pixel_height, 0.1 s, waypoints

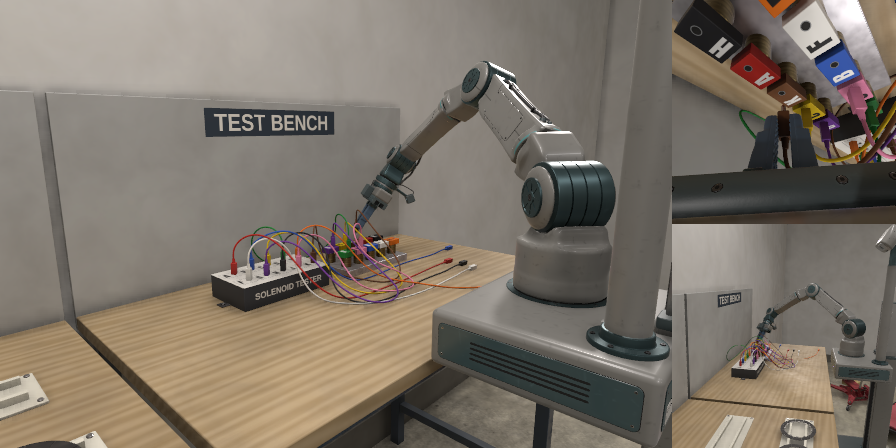R 65 265 1310, -55 83 -8, 16 1 -99, 11. Base. Camera 377, 0 20 98, 100 1 0

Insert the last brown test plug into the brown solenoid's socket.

R358228097500500500489 B500500500
